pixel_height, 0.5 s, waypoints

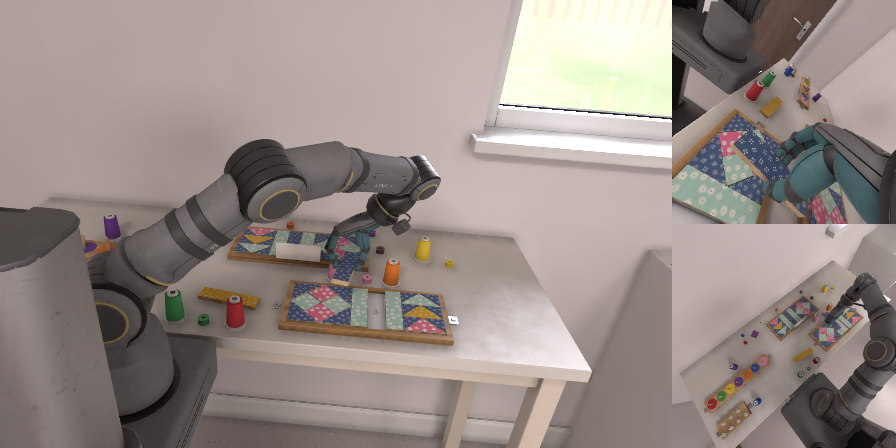R 53 474 758, -2 100 -5, -97 0 25, 29, tips 12 18 105, 20 59 105, 6 59 106. Base. Camera 567, 3 46 89, 100 -7 0

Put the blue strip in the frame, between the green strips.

R376296042498476500485t501503500i500499500m500499500 B500500500
